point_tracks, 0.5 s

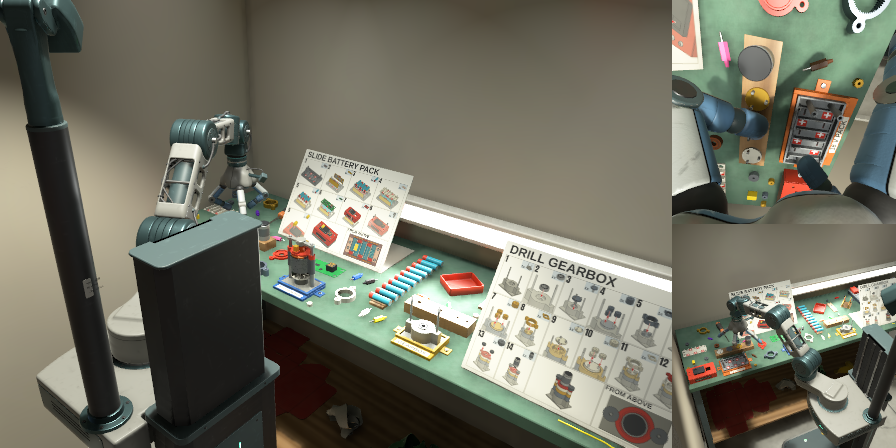R -302 -35 1707, -2 92 40, -96 9 -26, 46, tips 0 -32 128, 124 0 138, 0 32 127, -124 0 138. Base. Camera 791, 1 -91 -41
0: (236.8, 175.7, 1.659)
1: (249.3, 211.1, 1.716)
2: (228.2, 212.9, 1.699)
3: (0.000, -0.032, 0.128)
4: (0.124, 0.000, 0.138)
5: (0.000, 0.032, 0.127)
6: (-0.124, 0.000, 0.138)
base: (0.000, 0.000, 0.000)

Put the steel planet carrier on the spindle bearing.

0: (232.3, 179.9, 1.732)
1: (244.6, 213.2, 1.791)
2: (224.5, 215.7, 1.770)
4: (0.125, 0.000, 0.137)
5: (0.000, 0.033, 0.127)
